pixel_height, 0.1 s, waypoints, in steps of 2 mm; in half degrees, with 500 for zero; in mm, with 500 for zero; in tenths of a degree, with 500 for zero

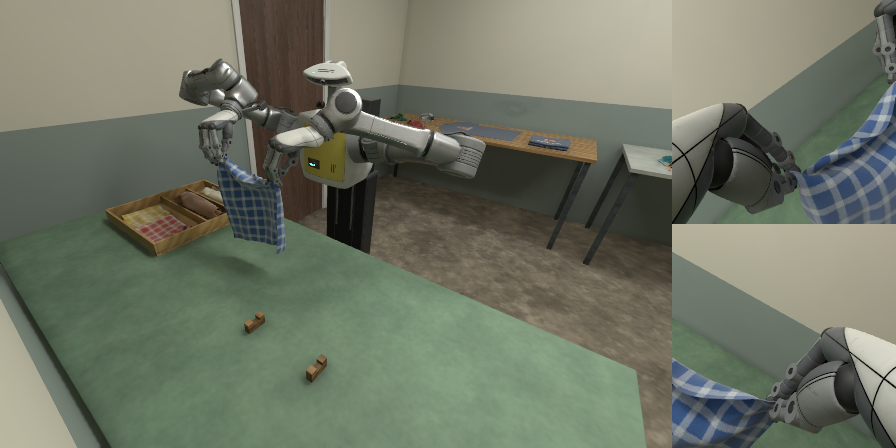R -320 274 828, 1 93 -36, -49 -31 -82, 0, tips 18 46 135, 26 54 136, 8 54 137, -11 52 132. L -138 274 697, -33 94 -5, 81 30 51, 0, tips 19 -52 131, 27 -61 136, 6 -51 132, -11 -53 131. Base. Camera 1410, 1 50 87, 100 -3 0

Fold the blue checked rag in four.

R211163565499499498500t504533484i494482492m498488493 L268183566499494499500t502479489i495520492m500501499 B500499500
